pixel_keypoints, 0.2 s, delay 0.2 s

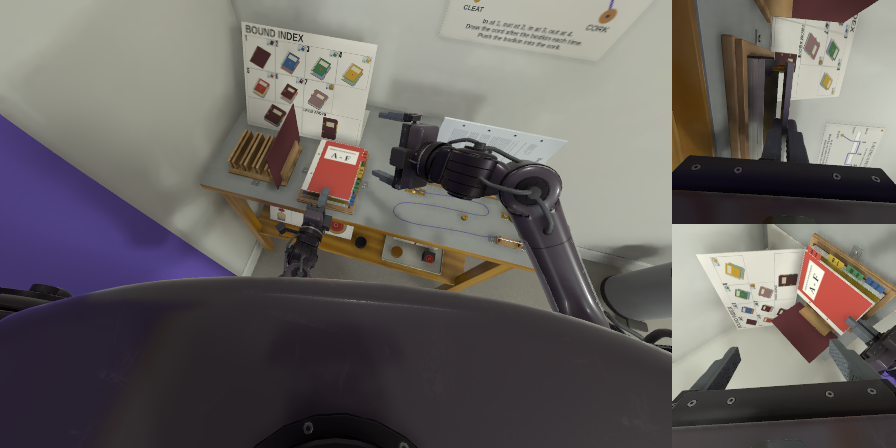R 99 -167 547, -50 -43 75, -5 88 47, 110. L -31 -92 762, 28 -86 43, 1 -45 -89, 5. Base. Camera 706, 0 -42 -91

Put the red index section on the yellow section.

R587402500549333500541426500 L476504502489451512489456501 B500500500
